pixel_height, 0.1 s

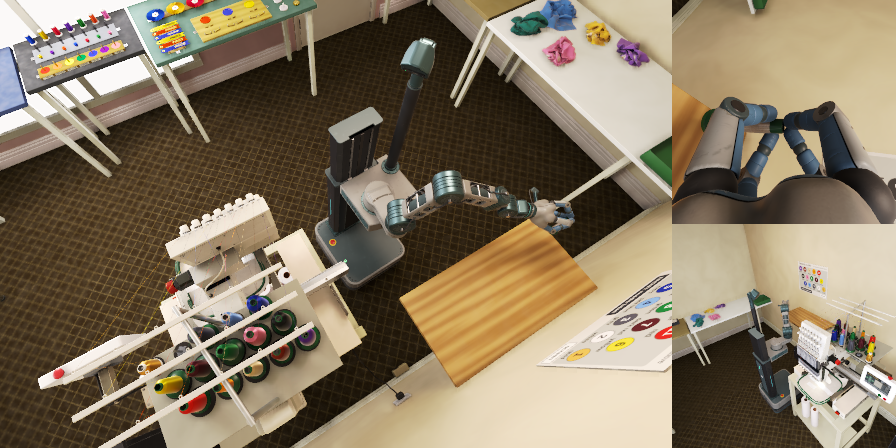R 907 1144 491, 98 17 -13, 3 -69 -72, 19, tips 0 -25 156, 13 0 152, 0 13 152, -24 0 157. Base. Camera 1338, 1 93 38, 100 -1 0

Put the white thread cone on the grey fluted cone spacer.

R575214233500500500485t500508497i499500499m500499500r512499495 B500500500
